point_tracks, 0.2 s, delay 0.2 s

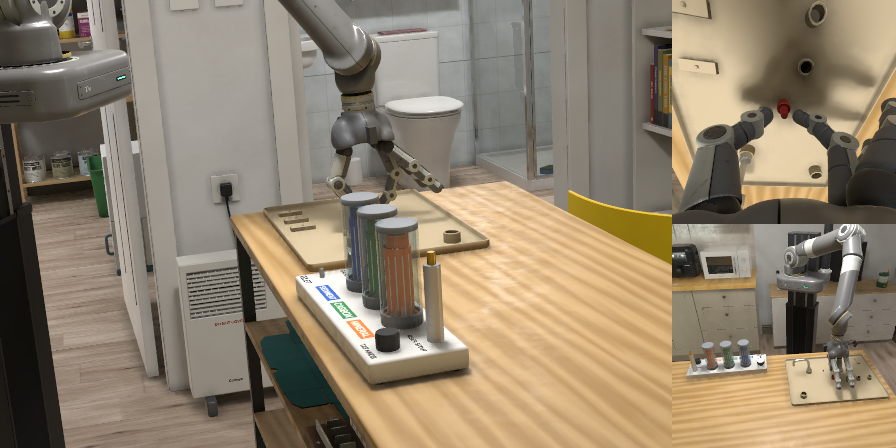R 62 -41 2075, 12 96 27, 94 -19 28, 26, tips 0 -27 176, 30 123 158, 0 22 178, -30 124 157. Base. Camera 534, -7 -97 -25
0: (361.1, 137.8, 2.043)
1: (356.8, 203.4, 2.069)
2: (379.8, 198.8, 2.081)
3: (0.000, -0.027, 0.176)
4: (0.030, 0.123, 0.158)
5: (0.000, 0.022, 0.178)
6: (-0.030, 0.124, 0.157)
base: (0.000, 0.000, 0.000)

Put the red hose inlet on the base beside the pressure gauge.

0: (361.1, 142.1, 2.044)
1: (356.6, 207.7, 2.070)
2: (380.3, 202.8, 2.083)
3: (0.000, -0.026, 0.175)
4: (0.030, 0.125, 0.157)
5: (0.000, 0.024, 0.178)
6: (-0.030, 0.125, 0.157)
